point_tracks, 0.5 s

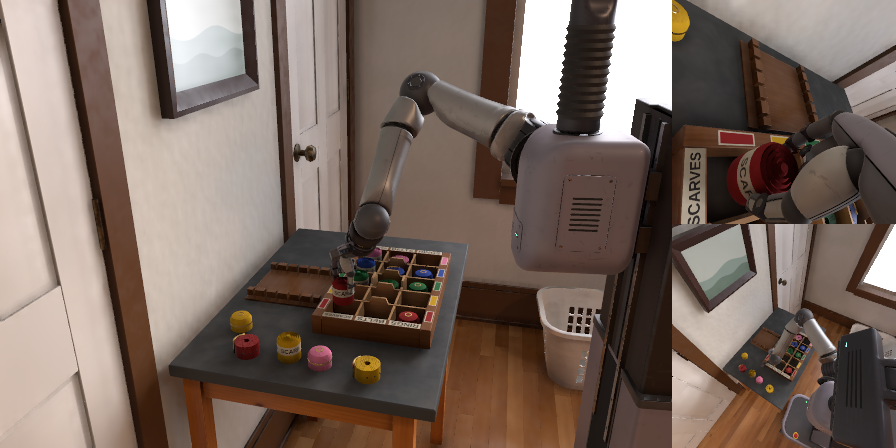R 16 132 1265, 2 93 36, -48 -30 82, 28, tips 12 12 105, 13 67 105, 5 38 53, -8 36 47. Base. Camera 679, -2 -93 -36
0: (341.5, 232.6, 1.223)
1: (347.8, 287.5, 1.246)
2: (337.1, 279.1, 1.285)
3: (0.012, 0.012, 0.105)
4: (0.013, 0.067, 0.105)
5: (0.005, 0.038, 0.053)
6: (-0.008, 0.036, 0.047)
base: (0.000, 0.000, 0.000)

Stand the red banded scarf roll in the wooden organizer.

0: (341.6, 254.0, 1.239)
1: (346.2, 306.5, 1.268)
2: (338.9, 300.3, 1.295)
3: (0.013, 0.025, 0.102)
4: (0.014, 0.055, 0.104)
